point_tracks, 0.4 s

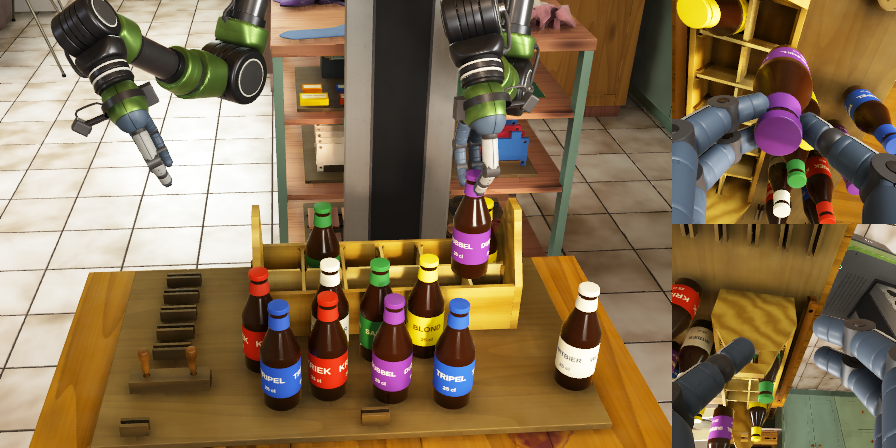R -268 -85 1274, 32 76 57, -32 -48 82, 39, tips 0 -28 146, 12 27 147, -12 27 147. L 205 -64 1218, 0 86 51, 23 50 -84, 17, tips 0 16 145, 12 -18 146, -12 -17 147. Base. Camera 1599, 0 -86 -51
0: (123.9, 102.3, 1.205)
1: (163.3, 176.2, 1.250)
2: (157.8, 159.8, 1.298)
3: (0.000, -0.028, 0.146)
4: (0.012, 0.027, 0.147)
5: (-0.012, 0.027, 0.147)
10: (482.2, 103.0, 1.157)
11: (479.5, 185.1, 1.203)
12: (470.1, 173.8, 1.234)
13: (0.000, 0.016, 0.145)
14: (0.012, -0.018, 0.146)
15: (-0.012, -0.017, 0.147)
base: (0.000, 0.000, 0.000)

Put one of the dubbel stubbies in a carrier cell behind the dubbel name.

0: (124.0, 102.1, 1.205)
1: (163.3, 176.1, 1.250)
2: (157.8, 159.7, 1.298)
10: (458.1, 70.9, 1.217)
11: (454.5, 147.7, 1.271)
12: (449.5, 141.5, 1.289)
13: (0.000, -0.004, 0.136)
14: (0.012, -0.002, 0.140)
15: (-0.012, 0.001, 0.140)
